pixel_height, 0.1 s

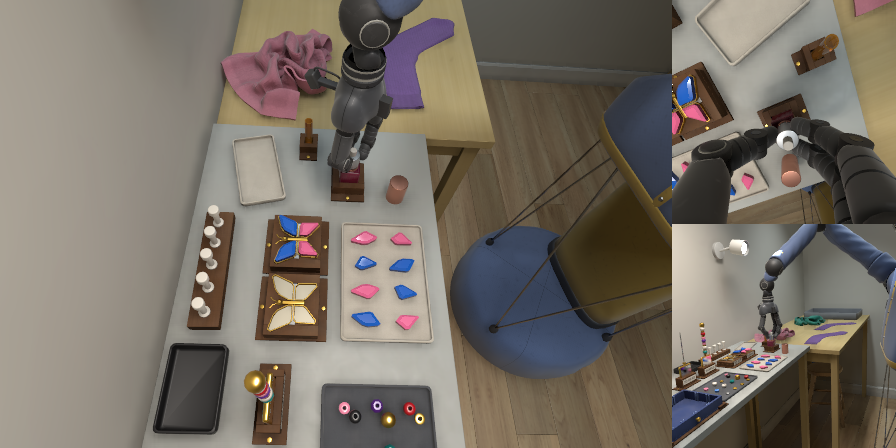R 58 549 449, 0 100 1, 45 0 89, 14, tips 0 -18 176, 15 17 177, -15 20 178. Camera 637, 5 87 49, 100 -6 0

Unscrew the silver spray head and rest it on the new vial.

R350155088500449500486t500526488i500481492m500477491
